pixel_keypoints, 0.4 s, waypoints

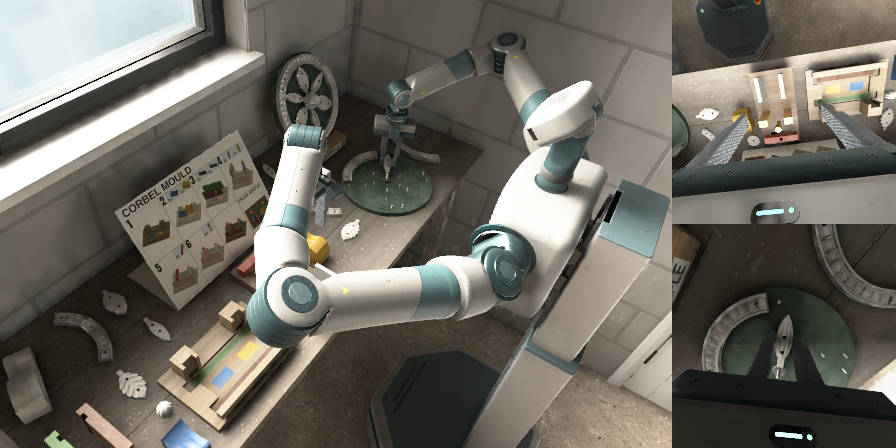R 177 -214 1741, -7 70 71, 99 11 0, 29. L -75 32 1148, -7 70 71, -56 56 -61, 128. Base. Camera 1116, 7 -70 -71

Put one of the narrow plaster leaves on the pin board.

R556367506545409506556411506 L467461500445549500485492500
